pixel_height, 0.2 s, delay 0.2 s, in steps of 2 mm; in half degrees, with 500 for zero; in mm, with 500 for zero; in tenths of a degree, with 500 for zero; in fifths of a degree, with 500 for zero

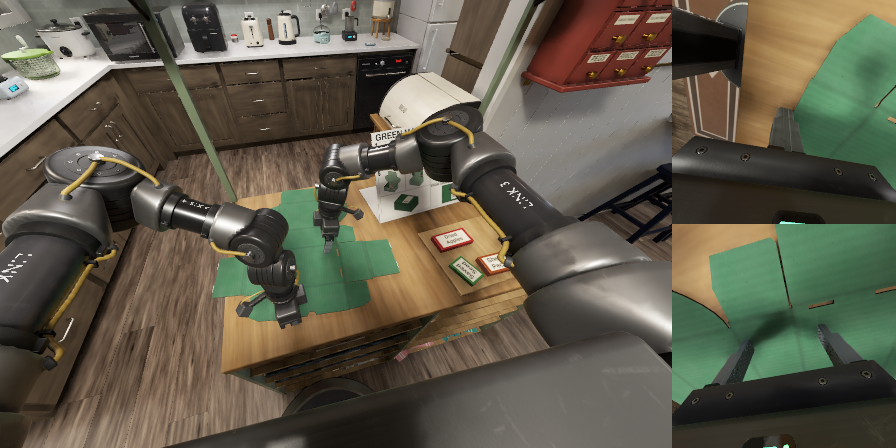R -35 592 446, -14 99 -2, 15 0 -99, 90. L -104 594 187, 9 98 -16, -30 18 94, 0. Base. Head -11 49. Camera 1448, 0 76 65, 100 0 0

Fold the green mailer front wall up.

R324239423500499500501 L293317429511494467500 B500500500 E501500
